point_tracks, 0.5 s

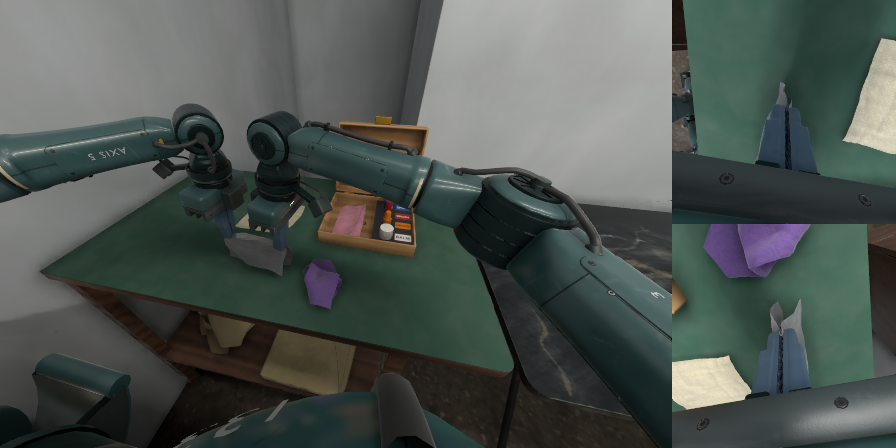R -111 37 447, -14 74 65, -32 59 -74, 2. L -229 14 476, -9 76 64, 32 -59 74, 2. Base. Head 13 39. Camera 406, 0 -78 -63
0: (277.7, 190.9, 0.369)
1: (282.1, 237.8, 0.455)
2: (276.7, 245.0, 0.439)
10: (212.5, 179.7, 0.399)
11: (230.8, 226.6, 0.484)
12: (223.9, 232.9, 0.468)
base: (0.000, 0.000, 0.000)
head: (0.220, 0.680)

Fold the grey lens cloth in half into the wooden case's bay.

0: (291.4, 181.7, 0.367)
1: (292.4, 230.0, 0.454)
2: (284.2, 235.8, 0.439)
10: (237.6, 165.7, 0.418)
11: (252.4, 210.7, 0.509)
12: (244.1, 215.9, 0.495)
head: (0.222, 0.680)
